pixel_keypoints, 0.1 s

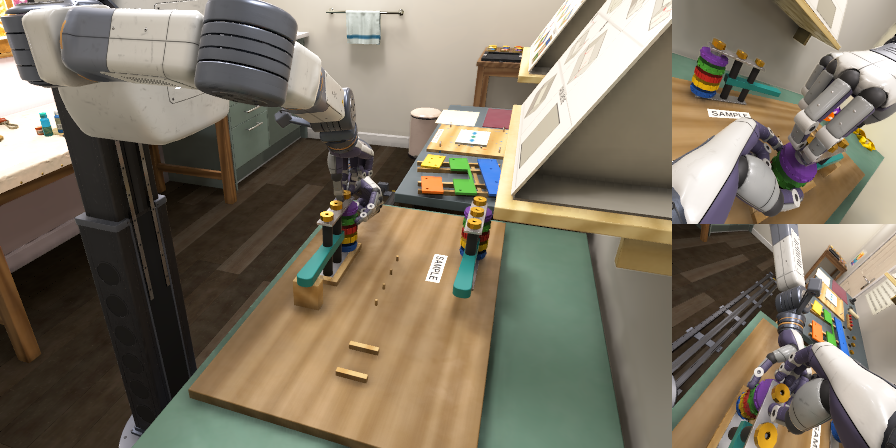R 16 -66 1003, 1 89 46, 34 -44 83, 29, tips 15 24 124, 24 68 126, 7 68 126, -10 40 66, -22 39 60. L 24 -18 1034, -54 67 -52, -82 -26 51, 32, tips 15 -14 124, 15 -77 125, 6 -45 63, -10 -43 56, -22 -42 51. Base. Camera 567, -1 -89 -46

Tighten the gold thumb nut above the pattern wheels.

R508365500507457501509444498t500500500i500500500m500500500l500500500 L538433499503482496517489503t500483497i502515497m500500500r500500500l501500501 B500500500
